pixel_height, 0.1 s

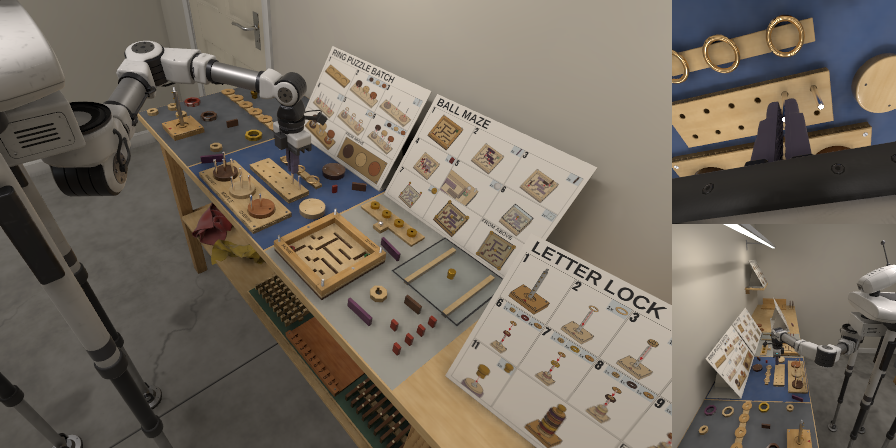R -93 628 947, 0 100 0, 62 0 -78, 5. Base. Camera 696, 3 66 75, 100 -4 0

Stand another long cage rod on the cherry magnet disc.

R290162088500500500495 B500500500
